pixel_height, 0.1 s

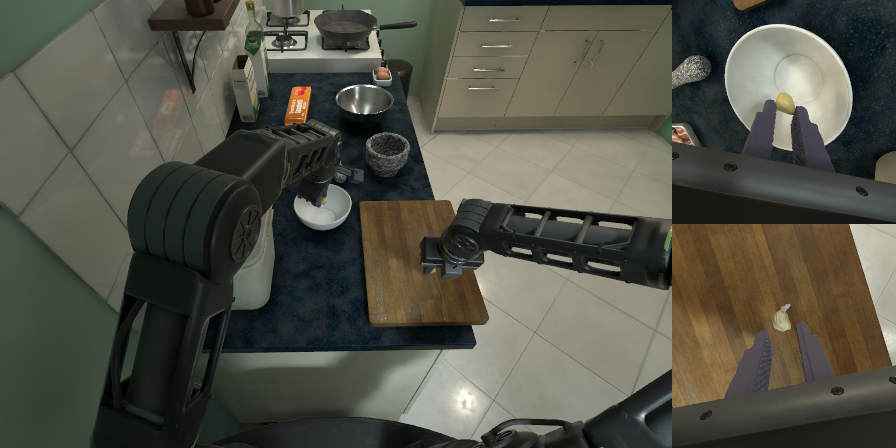R 225 655 430, 2 95 31, 100 0 -9, 28. L -43 603 609, -4 92 40, -47 33 -82, 18. Camera 704, 0 76 66, 100 0 0

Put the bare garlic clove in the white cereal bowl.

R438266073500500500516 L318203072501500500492
